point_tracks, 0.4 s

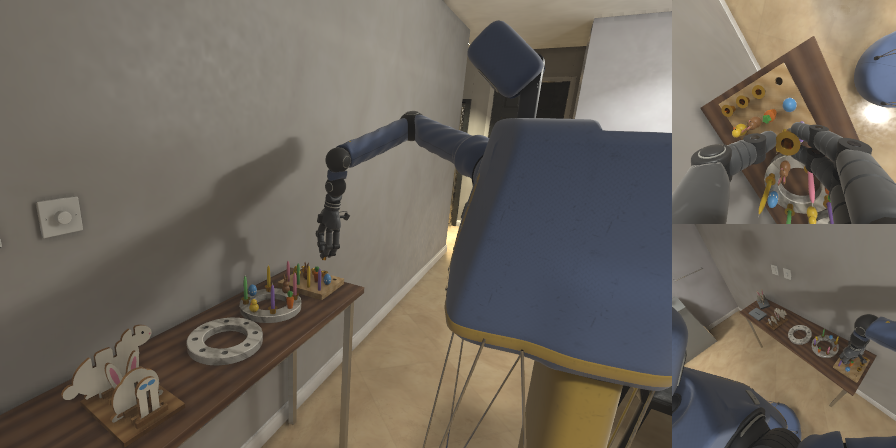R -46 104 1447, -17 92 37, 45 40 -80, 16, tips 0 -20 176, 15 18 178, -15 19 178. Base. Camera 659, 3 -96 -26
0: (328.3, 221.5, 1.403)
1: (321.3, 247.8, 1.461)
2: (325.3, 252.0, 1.432)
3: (0.000, -0.020, 0.176)
4: (0.015, 0.018, 0.178)
5: (-0.015, 0.019, 0.178)
base: (0.000, 0.000, 0.000)

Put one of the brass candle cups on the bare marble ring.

0: (319.3, 221.3, 1.319)
1: (308.5, 249.0, 1.369)
2: (311.2, 252.0, 1.353)
3: (0.000, -0.017, 0.175)
4: (0.015, 0.015, 0.177)
5: (-0.015, 0.016, 0.177)
